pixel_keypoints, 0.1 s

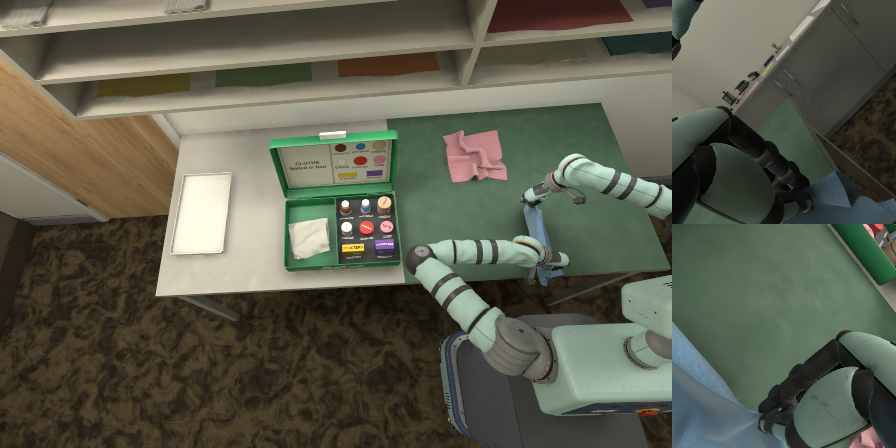R 657 -64 1194, 33 36 87, -94 16 29, 0, tips 12 30 103, 18 37 103, 3 38 102. L 678 134 1107, 35 36 87, -94 17 31, 0, tips 13 -27 104, 18 -37 104, 4 -36 104. Base. Camera 1209, -7 -39 -92

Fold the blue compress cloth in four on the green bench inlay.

R689451514689472511683474511t504525488i497484491m501496498 L711550516703565513711564512t504471487i496518490m501507495 B500500500
